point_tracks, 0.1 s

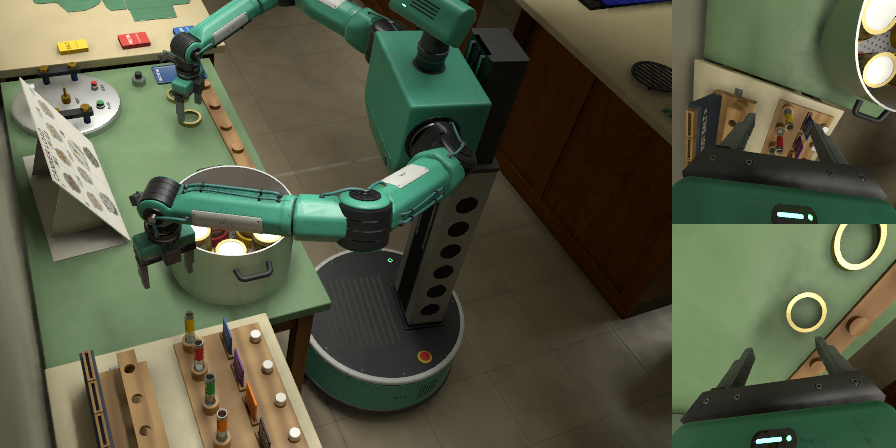R -440 -346 2096, -11 70 71, 36 -64 68, 90. L -344 102 1425, -12 69 72, 84 -31 44, 82. Base. Camera 1392, 12 -69 -71
0: (187.2, 74.0, 2.010)
1: (179.4, 117.5, 2.058)
2: (197.7, 98.4, 2.133)
10: (162.9, 233.0, 1.339)
11: (189.6, 264.5, 1.447)
12: (142.4, 281.5, 1.403)
base: (0.000, 0.000, 0.000)

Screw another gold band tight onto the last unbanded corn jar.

0: (187.1, 73.9, 2.061)
1: (185.8, 117.6, 2.109)
2: (191.2, 96.1, 2.185)
10: (162.8, 233.0, 1.339)
11: (189.6, 264.5, 1.447)
12: (142.3, 281.5, 1.403)
